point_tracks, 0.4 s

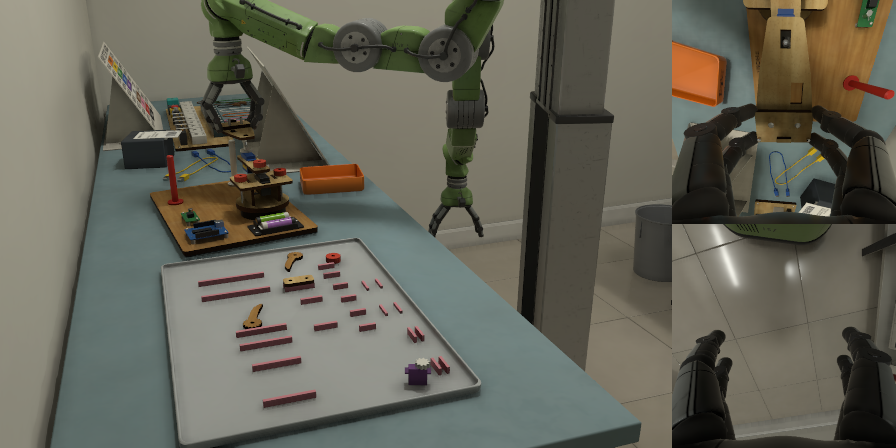R 366 25 2112, 3 93 36, -100 5 -4, 126, tips 18 -74 147, 18 74 147, -18 74 147, -18 -74 147. L -222 -220 1508, 3 93 36, -92 16 -34, 59, tips 18 37 146, 18 -37 146, -18 -37 146, -18 37 146. Base. Camera 1314, -3 -93 -36
0: (455.6, 194.0, 2.069)
1: (478.1, 229.9, 2.115)
2: (430.8, 232.5, 2.109)
3: (0.018, -0.074, 0.147)
4: (0.018, 0.074, 0.147)
5: (-0.018, 0.074, 0.147)
6: (-0.018, -0.074, 0.147)
10: (228.5, 66.6, 1.465)
11: (215.6, 124.3, 1.494)
12: (250.7, 120.2, 1.522)
13: (0.018, 0.037, 0.146)
14: (0.018, -0.037, 0.146)
15: (-0.018, -0.037, 0.146)
16: (-0.018, 0.037, 0.146)
base: (0.000, 0.000, 0.000)

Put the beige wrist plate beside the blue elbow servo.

0: (455.6, 194.0, 2.069)
1: (478.0, 229.9, 2.115)
2: (430.8, 232.5, 2.108)
10: (228.2, 68.3, 1.466)
11: (218.8, 125.6, 1.498)
12: (247.1, 122.2, 1.520)
13: (0.018, 0.025, 0.144)
14: (0.018, -0.019, 0.143)
15: (-0.018, -0.017, 0.143)
16: (-0.018, 0.018, 0.143)
